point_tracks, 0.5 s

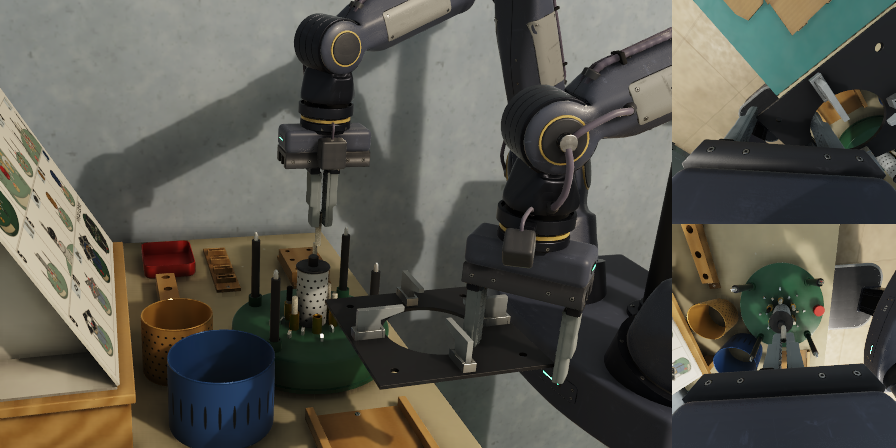R -21 -10 1009, -6 94 35, 95 -5 30, 7. L 174 127 738, -4 94 35, -88 -20 42, 75. Base. Camera 546, 5 -94 -35
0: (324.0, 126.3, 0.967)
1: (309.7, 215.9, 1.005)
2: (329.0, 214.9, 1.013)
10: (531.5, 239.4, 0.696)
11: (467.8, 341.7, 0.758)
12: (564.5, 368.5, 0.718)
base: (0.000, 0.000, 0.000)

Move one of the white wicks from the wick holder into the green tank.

0: (325.9, 145.7, 0.941)
1: (314.1, 236.9, 0.980)
2: (329.0, 236.0, 0.985)
10: (532.9, 238.5, 0.695)
11: (472.6, 341.6, 0.755)
12: (559.2, 366.4, 0.720)
